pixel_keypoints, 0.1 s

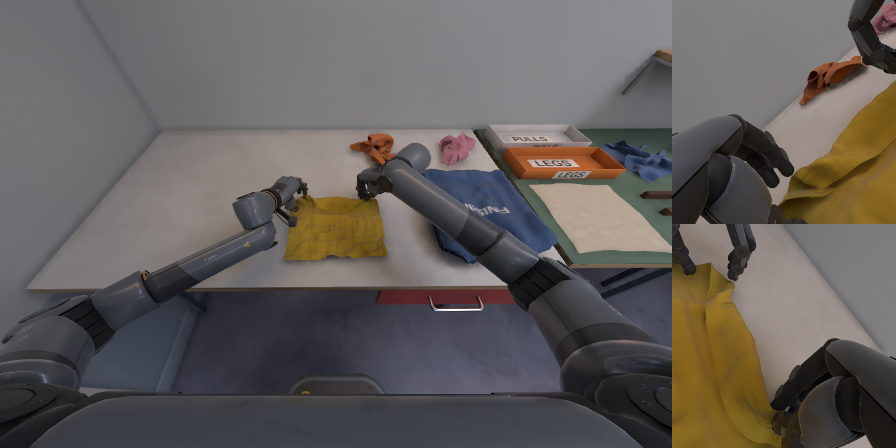R 99 -84 737, 0 62 79, -61 -62 49, 0, tips 17 46 120, 24 58 125, 6 58 124, -13 52 121. L -119 -78 733, 15 25 96, -29 93 -20, 41, tips 17 -18 123, 26 -75 125, 6 -75 124, -15 -76 121. Base. Head 0 52. Camera 1358, 0 -62 -78

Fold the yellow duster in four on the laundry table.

R534415500t505527484i498478490m500489495r500500500 L450437506460473506466448505t500500500i500500500m500500500r500500500 B500500500 E501500
